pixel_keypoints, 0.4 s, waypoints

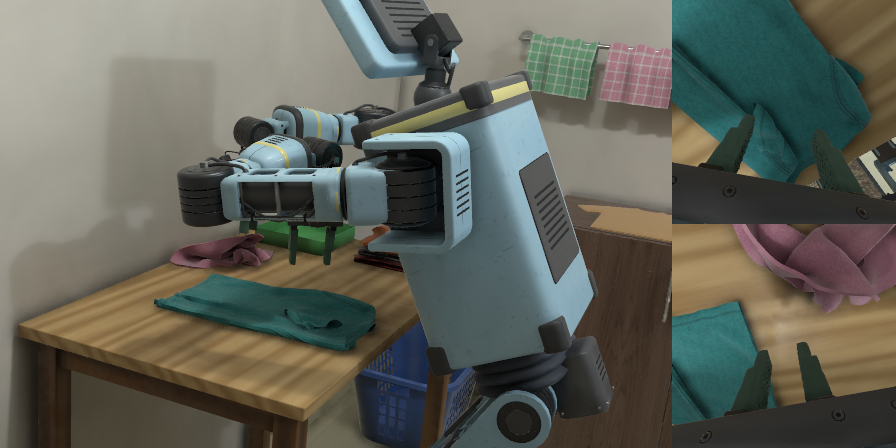R -195 5 2018, -8 96 25, 41 -20 89, 28. L -52 68 1806, -9 96 26, 97 2 25, 60. Base. Camera 1461, 8 -96 -26

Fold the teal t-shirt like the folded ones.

R396459492388541492399533492 L501487540515574530478565548 B500500500
